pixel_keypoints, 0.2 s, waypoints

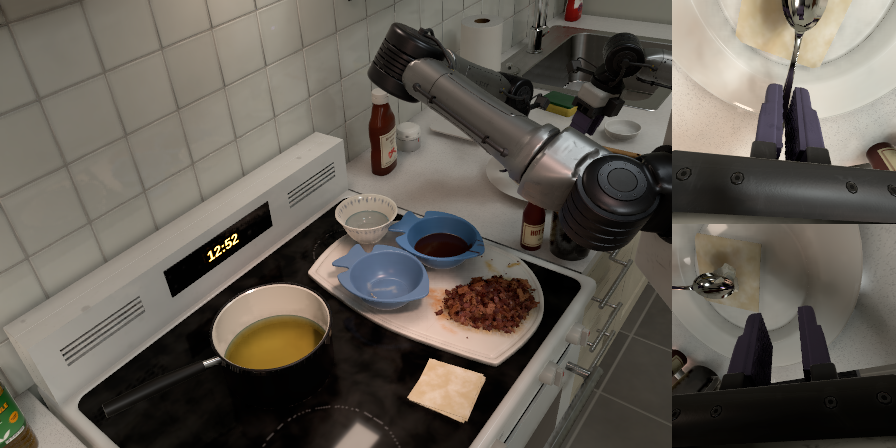R 542 -211 1324, -21 74 64, 82 -23 53, 25. L 387 -134 1308, 26 73 63, 45 49 -75, 7. Base. Camera 1677, -10 -81 -58

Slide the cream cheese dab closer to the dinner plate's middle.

L672336499679408501673403497 B500500500
